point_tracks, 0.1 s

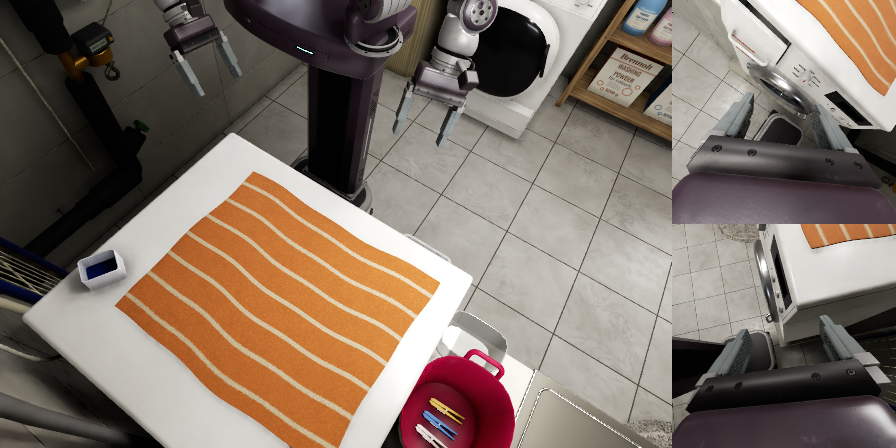R -255 -306 886, 39 81 43, -63 58 -52, 94. L 161 -174 796, -27 80 54, -96 -24 -13, 80. Camera 1700, 6 -51 -86
0: (185.4, 23.4, 0.834)
1: (236.2, 70.1, 0.915)
2: (194.8, 91.5, 0.856)
10: (444.6, 70.4, 0.731)
11: (394.1, 125.4, 0.789)
12: (442.6, 139.4, 0.802)

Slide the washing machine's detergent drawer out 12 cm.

0: (185.6, 23.6, 0.834)
1: (236.3, 70.3, 0.915)
2: (194.9, 91.7, 0.856)
10: (451.0, 86.9, 0.751)
11: (401.2, 139.9, 0.797)
12: (443.3, 152.1, 0.824)
